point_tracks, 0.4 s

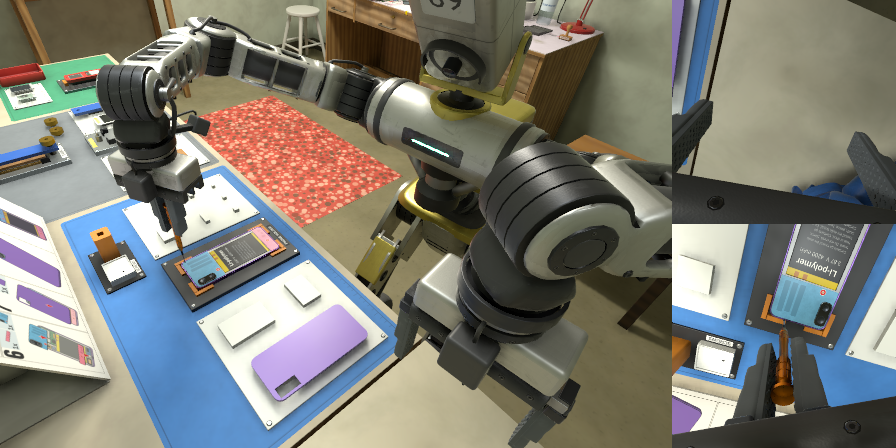R -250 0 603, -4 74 67, 94 25 -22, 13. L 113 148 361, -4 75 66, 73 47 -49, 110. Base. Camera 523, 4 -75 -66
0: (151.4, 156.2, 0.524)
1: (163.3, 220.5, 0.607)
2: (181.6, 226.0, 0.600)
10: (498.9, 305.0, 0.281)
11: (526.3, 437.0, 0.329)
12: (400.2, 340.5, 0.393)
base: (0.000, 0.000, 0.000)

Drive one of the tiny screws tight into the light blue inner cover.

0: (189.1, 162.3, 0.529)
1: (199.2, 226.8, 0.611)
2: (211.0, 229.3, 0.607)
10: (498.9, 305.4, 0.281)
11: (526.3, 437.2, 0.329)
12: (400.2, 340.7, 0.393)
